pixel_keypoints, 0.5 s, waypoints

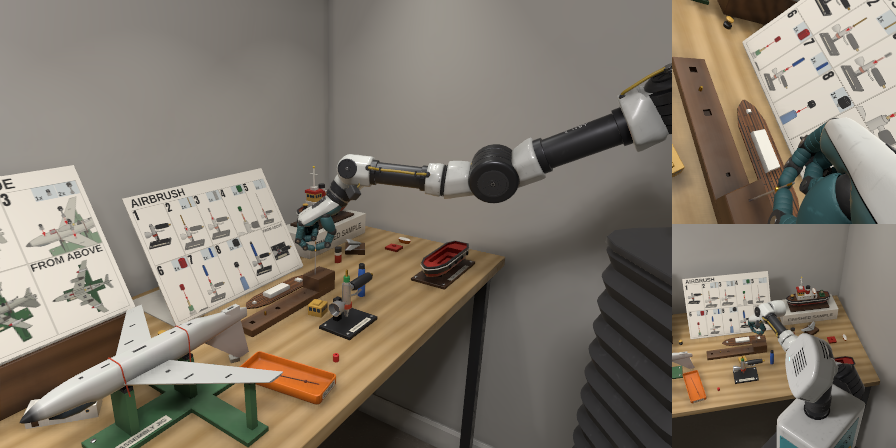R -53 67 1183, 0 95 31, -100 2 -6, 0, tips 17 37 106, 19 52 107, 7 44 69, -10 41 61, -21 40 55. Base. Camera 538, 0 -95 -31

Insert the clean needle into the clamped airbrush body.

R476396468t500502499i500499499m500500500r500500501l500500500 B500500500
